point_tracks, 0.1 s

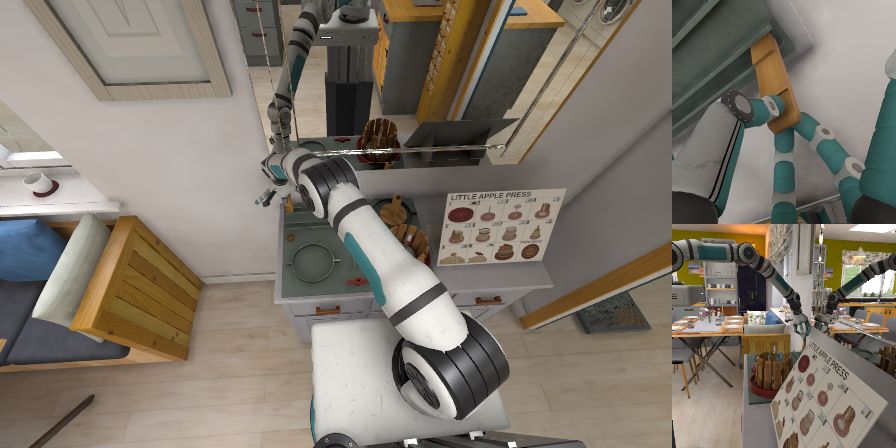R -199 -124 1140, -3 24 97, -7 -97 23, 14, tips 0 -13 147, 113 -36 129, 9 12 147, -9 13 147, -109 -35 132. Base. Camera 1017, 0 -55 -83
0: (280.7, 180.7, 1.023)
1: (285.5, 196.0, 1.136)
2: (285.2, 188.1, 1.143)
3: (0.000, -0.013, 0.147)
4: (0.113, -0.036, 0.129)
5: (0.009, 0.012, 0.147)
6: (-0.009, 0.013, 0.147)
7: (-0.109, -0.035, 0.132)
base: (0.000, 0.000, 0.000)

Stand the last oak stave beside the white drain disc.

0: (280.9, 181.2, 1.024)
1: (285.7, 194.8, 1.138)
2: (285.5, 190.1, 1.143)
3: (0.000, -0.009, 0.147)
4: (0.112, -0.037, 0.130)
5: (0.007, 0.009, 0.147)
6: (-0.007, 0.010, 0.147)
7: (-0.113, -0.037, 0.129)
